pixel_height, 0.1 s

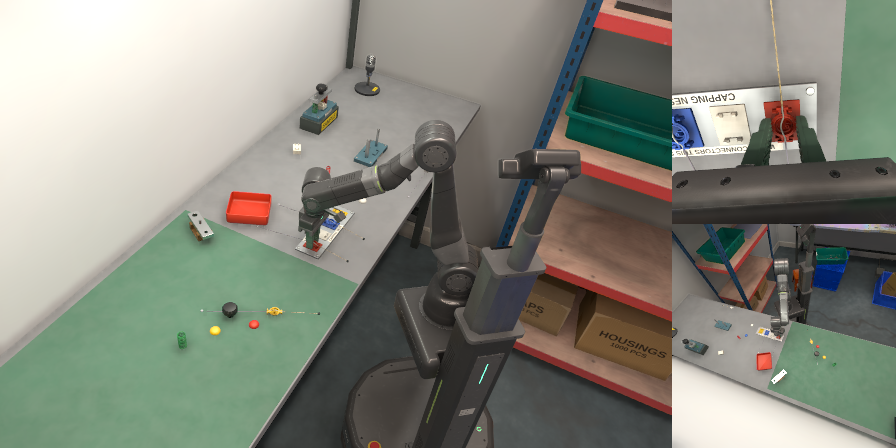R 28 1203 1288, 0 100 0, -45 0 -89, 26. Base. Camera 1228, 5 66 75, 100 -8 0

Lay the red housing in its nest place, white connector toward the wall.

R312241024500500500514 B500500500
